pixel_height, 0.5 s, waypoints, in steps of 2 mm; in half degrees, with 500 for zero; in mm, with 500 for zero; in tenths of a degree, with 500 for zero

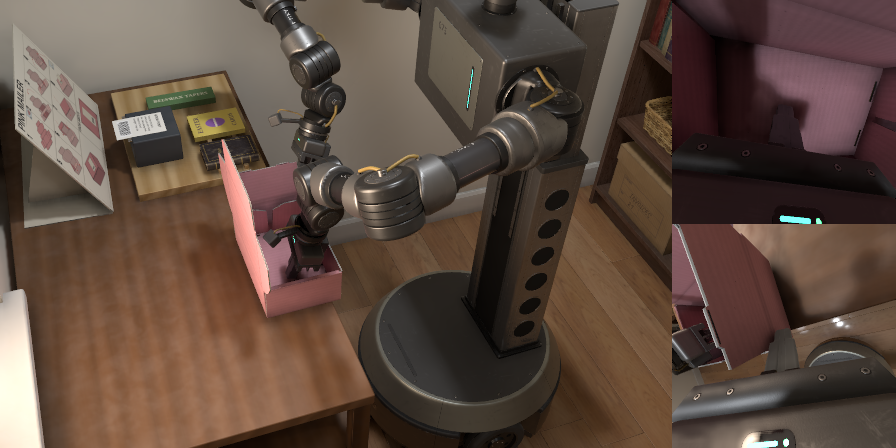R -68 1233 1420, -28 85 -44, -21 39 89, 0. L -70 1299 1233, -28 96 7, -24 -14 96, 0. Base. Camera 2096, 1 69 73, 100 -2 0

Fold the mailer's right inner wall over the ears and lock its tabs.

R284177456503499497500 L293275393500500498500 B500500500
